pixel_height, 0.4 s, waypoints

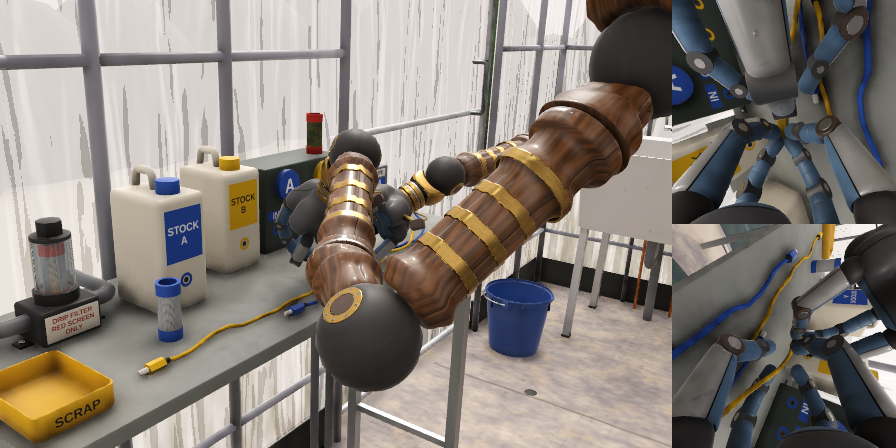R -3 407 1198, -83 44 -36, -56 -64 52, 38, tips 0 -29 179, 28 0 179, 0 28 178, -28 0 179. L -61 402 1154, -34 76 55, 89 46 -9, 6, tips 0 15 175, 15 -4 176, 2 -11 175, -10 3 174. Base. Camera 462, 1 29 96, 100 -2 0

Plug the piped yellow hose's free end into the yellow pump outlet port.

R328246055500500500494t500504500i496500500m500497500r503500500 L299250060500500500494t500489493i479504486m499518487r517496488 B500500500
